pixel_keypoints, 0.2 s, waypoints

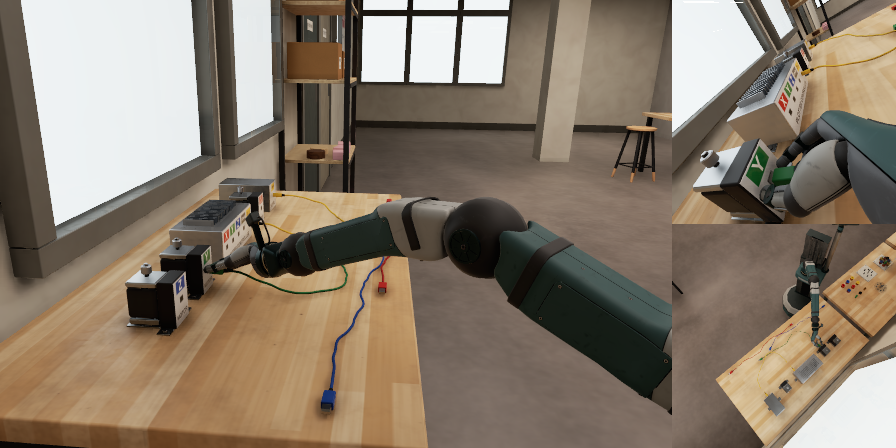R -241 85 1044, -93 30 18, 15 -14 98, 14, tips 16 26 124, 15 67 126, 6 44 76. Base. Camera 439, 1 -96 -29

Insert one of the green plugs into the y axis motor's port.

R445536499389570506393562500t499501500i500499500m500500501 B500500501
